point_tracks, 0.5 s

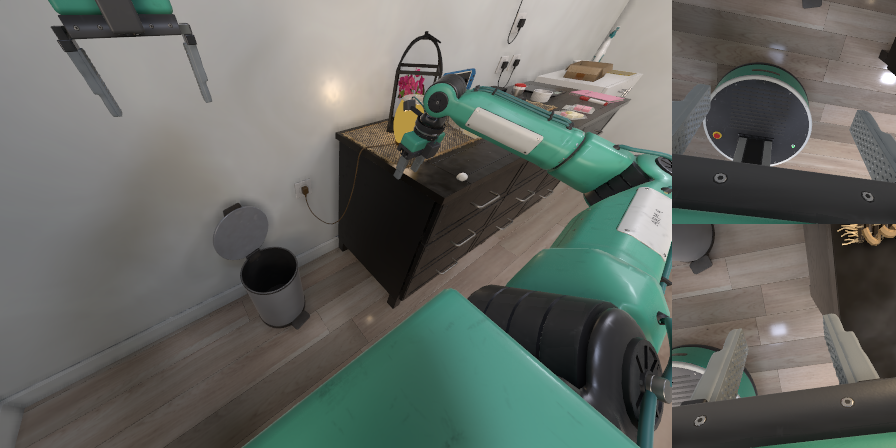R 206 -155 650, -13 57 81, 83 -39 41, 60. L -261 -188 337, 0 72 69, 83 -38 40, 110. Camera 1168, 0 -72 -69
0: (424.7, 132.3, 0.553)
1: (396.0, 173.6, 0.634)
2: (415.1, 165.7, 0.667)
10: (104.5, -19.3, 0.254)
11: (207.2, 91.7, 0.363)
12: (107.8, 105.7, 0.310)

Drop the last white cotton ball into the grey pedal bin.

0: (480.1, 115.1, 0.531)
1: (443.4, 160.3, 0.612)
2: (461.1, 152.8, 0.643)
10: (104.3, -19.3, 0.253)
11: (207.2, 91.7, 0.362)
12: (107.7, 105.7, 0.310)
